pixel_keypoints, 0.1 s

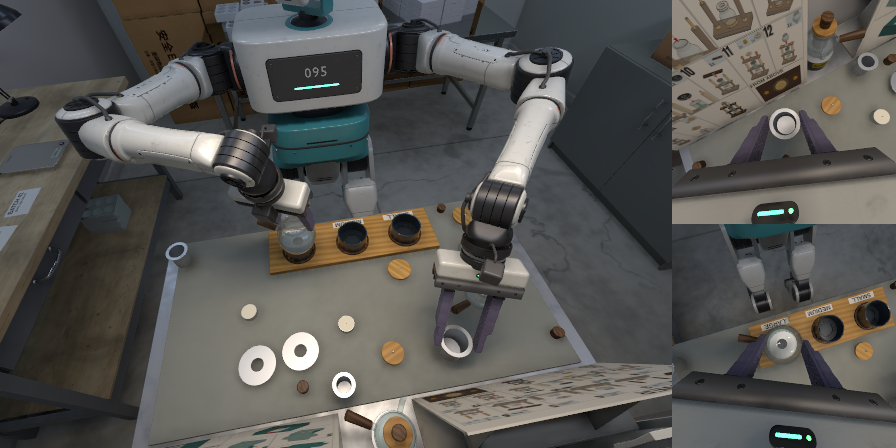R -91 -7 657, 14 31 94, 96 20 -20, 66. L 217 206 550, -5 90 42, -98 -12 15, 57. Base. Camera 648, -4 -61 -79

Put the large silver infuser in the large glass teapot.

R436452475436481480474495477 L631578490594656491636667491 B500500500
